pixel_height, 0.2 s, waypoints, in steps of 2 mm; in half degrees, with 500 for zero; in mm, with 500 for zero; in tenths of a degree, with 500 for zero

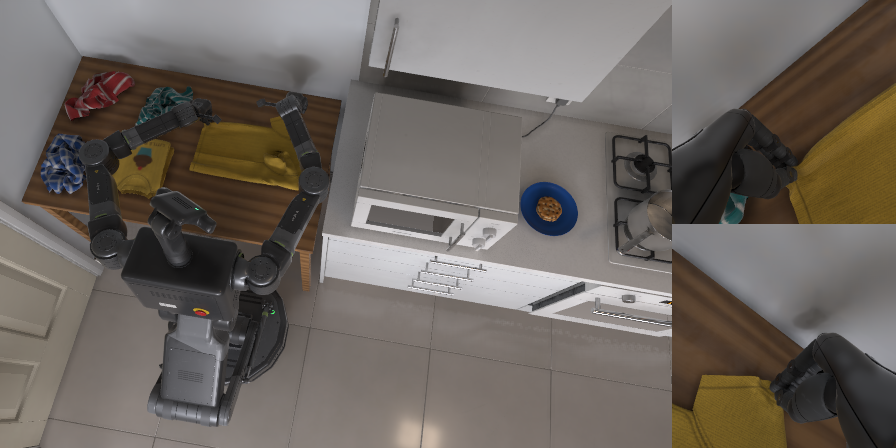R -90 1614 1025, 0 100 0, 16 0 99, 0, tips 13 44 122, 22 49 125, 3 50 126, -13 51 121, -28 53 109. L -406 1626 990, 0 100 0, -16 0 -99, 0, tips 15 -38 125, 21 -51 126, 5 -50 126, -13 -47 122, -28 -49 109. Base. Camera 2441, 5 94 34, 100 -5 0

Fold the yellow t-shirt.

R291112413t501495500i502509503m499506501r500505501l499505501 L207119407500500500501t505461479i497524488m500512493r500500500l500499500 B500500500
